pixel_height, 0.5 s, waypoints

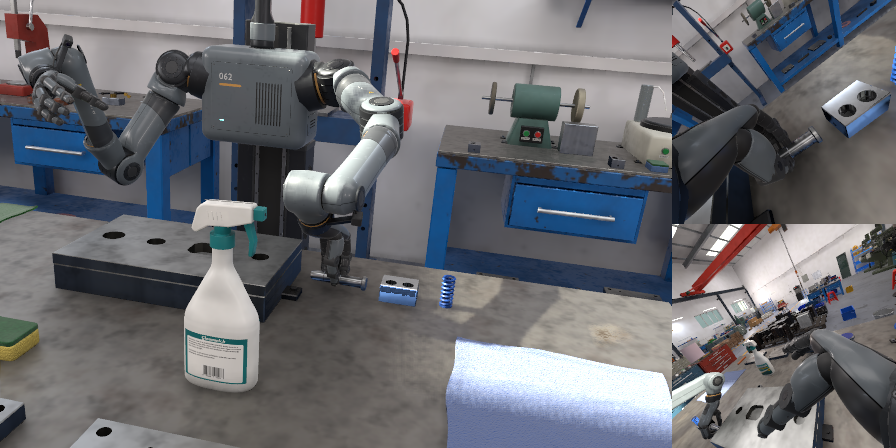R -485 202 1220, 88 40 -26, -23 -13 -96, 96, tips 17 -13 122, 29 106 124, 6 107 125, -18 107 121. L 34 480 1093, 9 100 -3, -30 0 -96, 13, tips 17 -35 122, 25 -65 124, 6 -65 124, -14 -65 121. Camera 507, 2 32 95, 100 -7 0

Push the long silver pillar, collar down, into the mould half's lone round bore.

R083104304 L335280016500496500487t504474489i499518494m500507498r500502500
